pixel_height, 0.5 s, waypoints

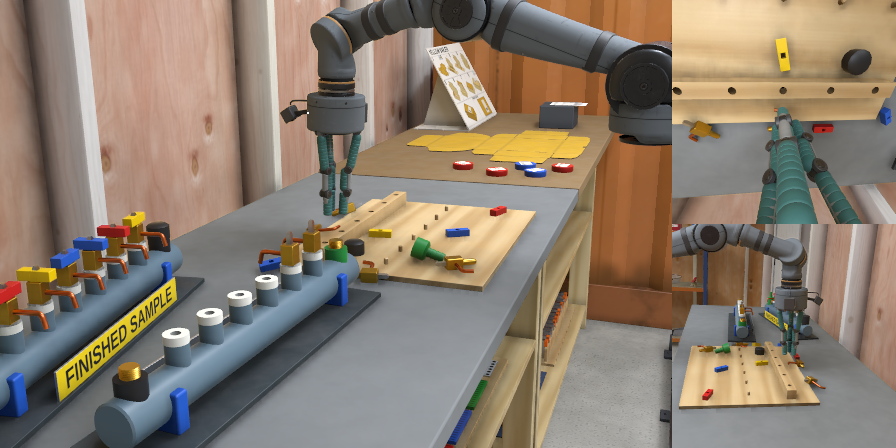R -12 339 1349, -5 100 2, 35 3 -94, 18. Base. Camera 397, -1 27 96, 100 2 0

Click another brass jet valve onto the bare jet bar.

R333223026499501498500 B500500500
